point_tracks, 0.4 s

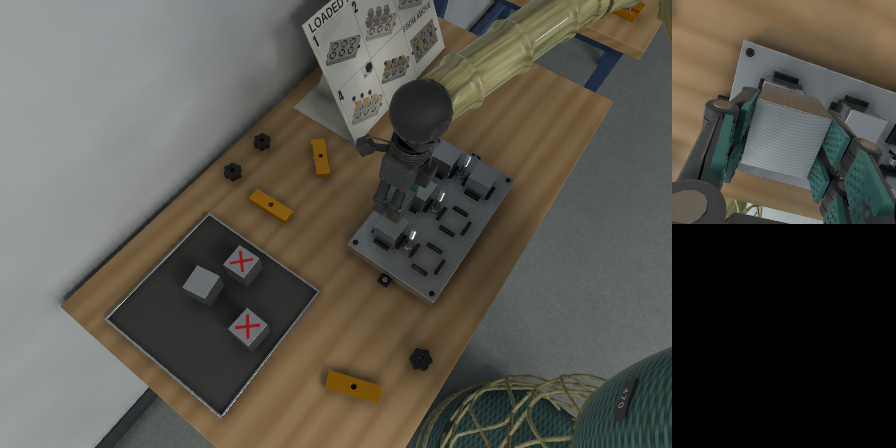R 110 -48 840, -3 46 88, 57 -72 40, 50. Base. Camera 855, 2 -47 -88
0: (406.0, 157.9, 0.734)
1: (385.0, 210.2, 0.826)
2: (404.9, 183.4, 0.854)
base: (0.000, 0.000, 0.000)

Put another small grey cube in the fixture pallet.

0: (472.7, 149.7, 0.751)
1: (446.7, 199.4, 0.846)
2: (461.6, 178.4, 0.868)
